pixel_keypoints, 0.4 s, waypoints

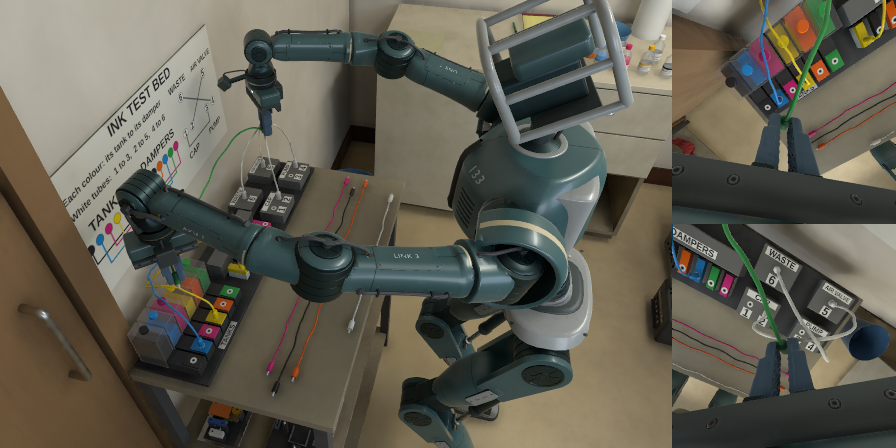R -171 -234 1299, -1 72 70, -44 -63 64, 10. L -296 94 977, 2 68 74, 90 -33 28, 10. Base. Camera 986, -3 -71 -71

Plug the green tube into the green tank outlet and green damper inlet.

R406339476396405474396397471 L329492575337531582328539582 B500500500
